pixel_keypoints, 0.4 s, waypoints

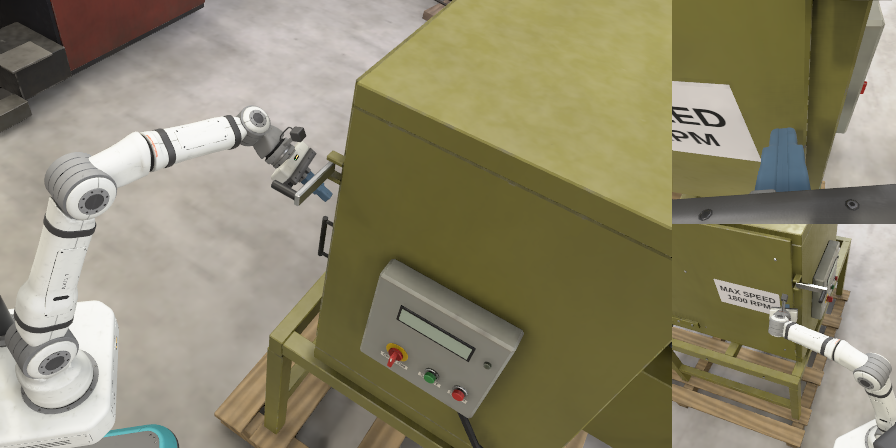R -24 -66 1310, 72 65 26, -36 66 -66, 0. Camera 2291, 11 -67 -73

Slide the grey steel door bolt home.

R422357439466411449454432432
